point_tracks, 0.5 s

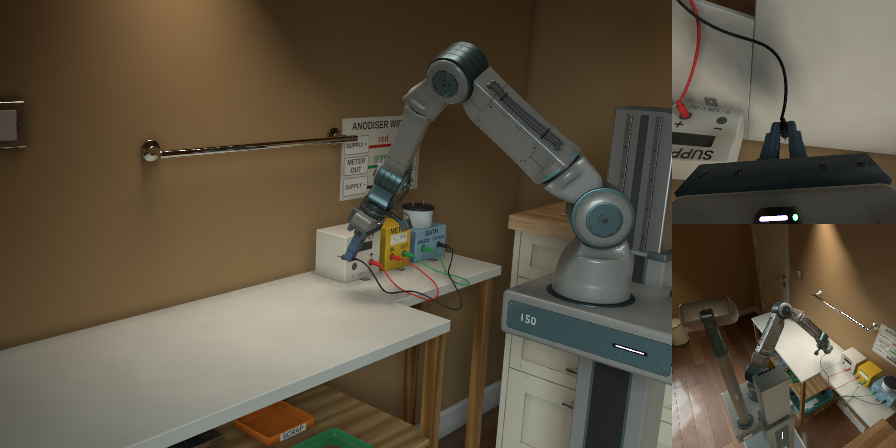R 35 75 1793, -42 83 37, -41 19 -89, 11. Base. Camera 1341, 3 -97 -22
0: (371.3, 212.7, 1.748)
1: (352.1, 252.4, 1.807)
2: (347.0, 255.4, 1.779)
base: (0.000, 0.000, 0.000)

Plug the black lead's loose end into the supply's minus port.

0: (387.3, 219.7, 1.822)
1: (372.4, 257.0, 1.889)
2: (367.1, 258.4, 1.874)
